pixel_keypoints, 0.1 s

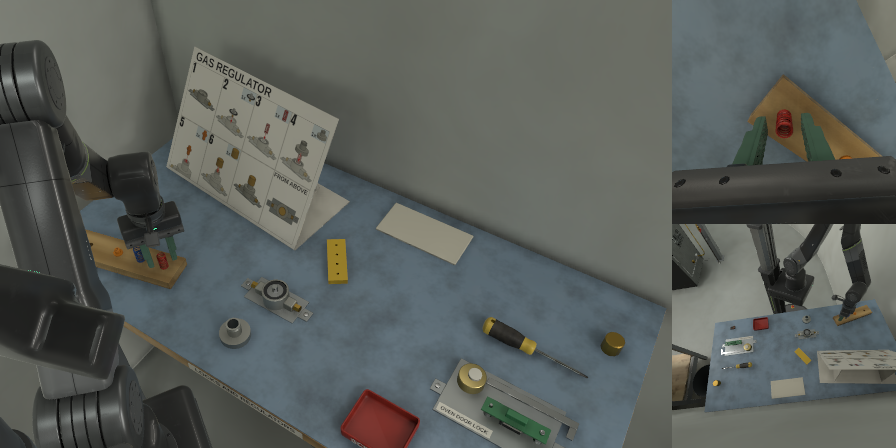R -354 67 1241, 0 68 73, -91 31 -29, 36. Base. Camera 1010, 0 -68 -73

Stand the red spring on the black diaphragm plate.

R313487500330545496321550504
